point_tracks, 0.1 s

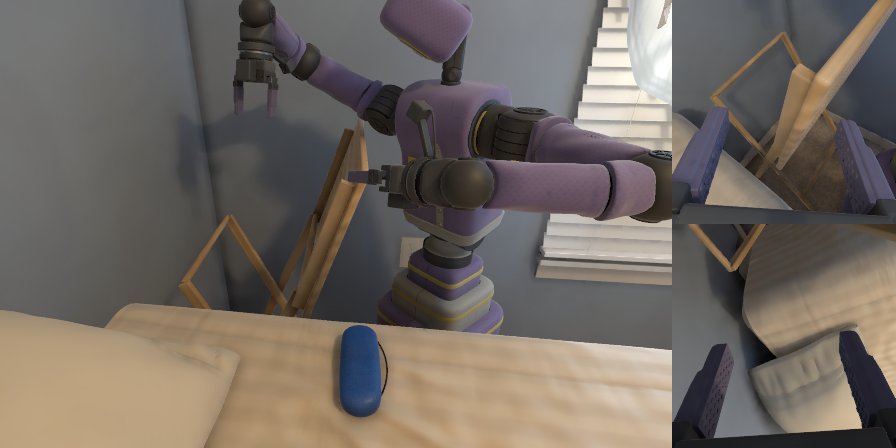R -163 -229 794, -8 96 28, 90 19 -39, 68. L 62 -72 636, -57 -13 81, 82 3 58, 68. Camera 1172, 0 -89 -45
0: (255.4, 44.5, 0.761)
1: (236.2, 107.4, 0.811)
2: (272.1, 110.9, 0.777)
10: (430.2, 181.3, 0.539)
11: (393.3, 180.4, 0.662)
12: (351.6, 175.4, 0.611)

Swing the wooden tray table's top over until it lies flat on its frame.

0: (255.3, 44.7, 0.761)
1: (236.2, 107.6, 0.811)
2: (272.1, 111.1, 0.777)
10: (420.7, 209.2, 0.570)
11: (389.7, 197.7, 0.692)
12: (350.3, 193.5, 0.646)
